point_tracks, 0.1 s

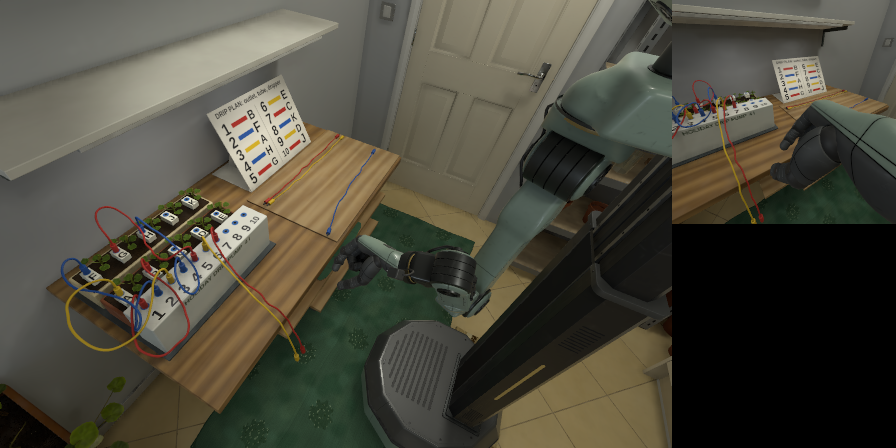R 11 117 752, -68 57 47, -25 -78 58, 14, tips 19 33 149, 20 80 150, 8 52 90, -13 49 79. Base. Camera 1613, 9 -69 -72
0: (378.3, 246.0, 0.695)
1: (341.8, 280.1, 0.742)
2: (338.1, 267.4, 0.762)
3: (0.019, 0.033, 0.149)
4: (0.020, 0.080, 0.150)
5: (0.008, 0.052, 0.090)
6: (-0.013, 0.049, 0.079)
base: (0.000, 0.000, 0.000)

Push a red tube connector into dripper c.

0: (386.4, 259.6, 0.712)
1: (351.6, 294.2, 0.756)
2: (347.3, 281.6, 0.777)
4: (0.020, 0.079, 0.150)
5: (0.008, 0.052, 0.089)
